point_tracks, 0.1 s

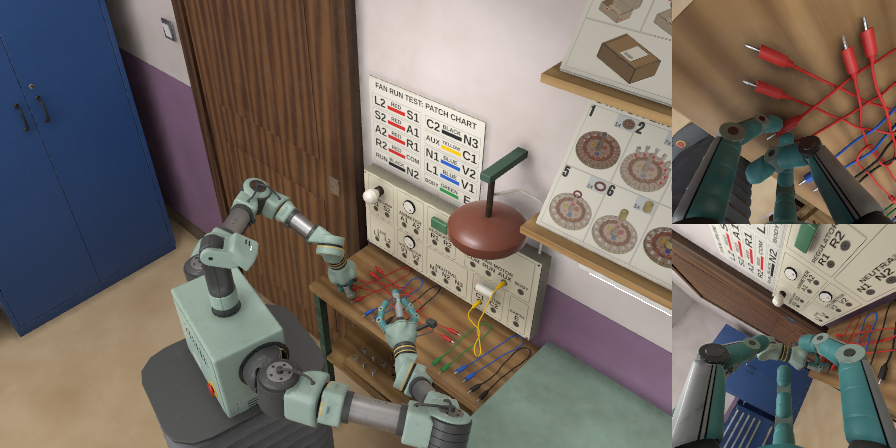R 163 211 1815, -9 -72 68, 6 68 73, 40, tips 0 -28 146, 24 14 147, -24 14 147. L 49 218 2161, 28 64 71, 78 -58 22, 19, tips 0 -29 101, 12 -4 144, -11 -3 144. Base. Camera 1551, -7 -77 -63
0: (401.3, 336.7, 1.733)
1: (394.4, 293.3, 1.793)
2: (394.3, 306.3, 1.837)
3: (0.000, -0.028, 0.146)
4: (0.024, 0.014, 0.147)
5: (-0.024, 0.014, 0.147)
10: (339.9, 267.9, 2.075)
11: (354.7, 286.1, 2.165)
12: (345.4, 293.3, 2.157)
13: (0.000, -0.029, 0.101)
14: (0.012, -0.004, 0.144)
15: (-0.011, -0.003, 0.144)
base: (0.000, 0.000, 0.000)

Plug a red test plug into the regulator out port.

0: (401.4, 336.0, 1.734)
1: (394.5, 292.6, 1.795)
2: (394.4, 305.7, 1.838)
5: (-0.024, 0.013, 0.147)
10: (340.5, 261.9, 2.055)
11: (353.2, 283.2, 2.141)
12: (347.0, 286.9, 2.137)
13: (0.000, -0.029, 0.102)
14: (0.002, -0.003, 0.139)
15: (-0.001, -0.003, 0.140)
